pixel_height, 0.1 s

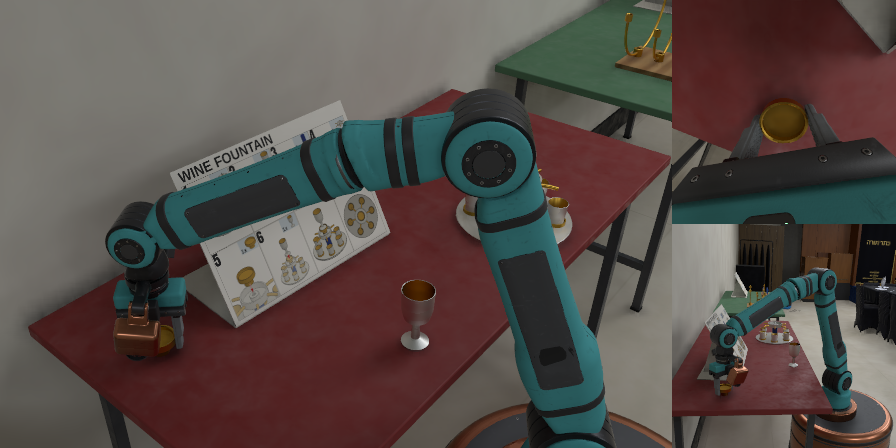R -311 875 941, 0 100 0, 100 0 7, 57. Camera 899, 0 56 83, 100 1 0

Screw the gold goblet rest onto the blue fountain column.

R158337031500500500487
